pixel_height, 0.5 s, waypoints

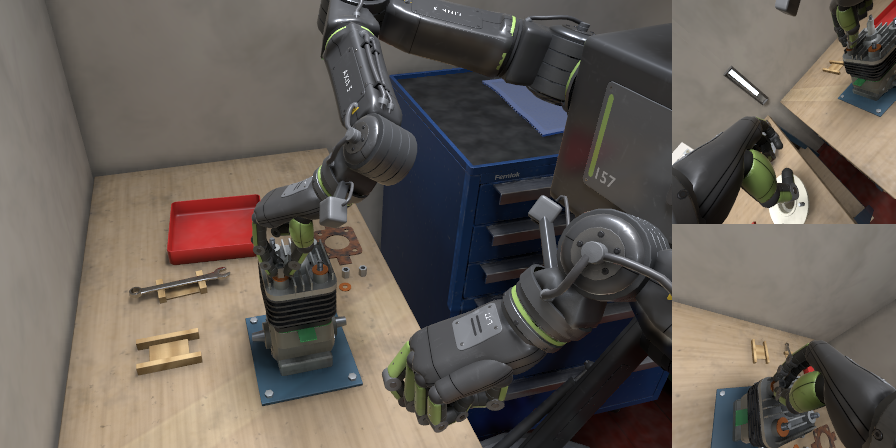R -74 502 621, -9 100 3, -95 -10 31, 3, tips 14 36 124, 24 55 125, 5 54 125, -10 42 56, -22 41 51. L 100 473 368, 0 100 -1, 100 0 -1, 18, tips 17 -23 106, 17 -70 108, 6 -44 74, -10 -40 66, -21 -39 60. Base. Camera 706, 0 57 82, 100 0 0

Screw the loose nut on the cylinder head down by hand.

R279265204510610509497t501512495i498494497m500494497r500500500l500500499 L443409233500500500501t500501500i500500500m500500500l500500500 B500500500
